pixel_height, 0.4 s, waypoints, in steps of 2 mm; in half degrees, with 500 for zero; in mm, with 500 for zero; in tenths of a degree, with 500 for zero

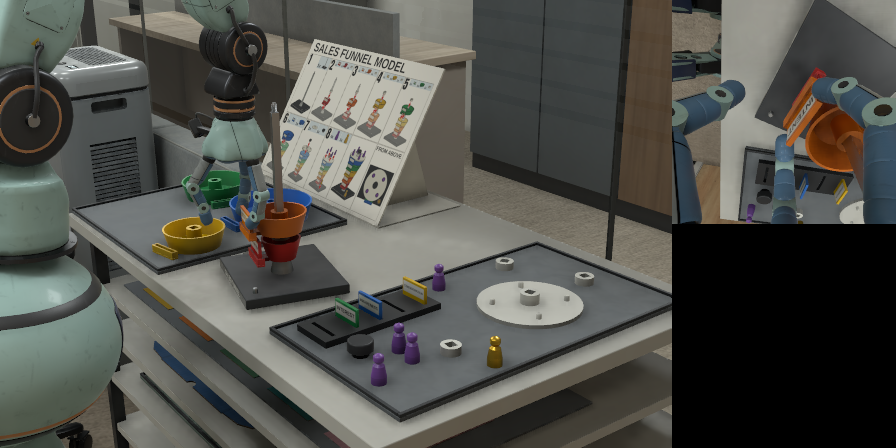R -162 487 1381, -5 100 1, 96 4 28, 58, tips 0 -43 147, 34 14 149, -27 16 148. Base. Camera 1389, -1 34 94, 100 3 0

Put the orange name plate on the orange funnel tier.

R235215449500500500486t500500500i488499498m513497496 B500500500
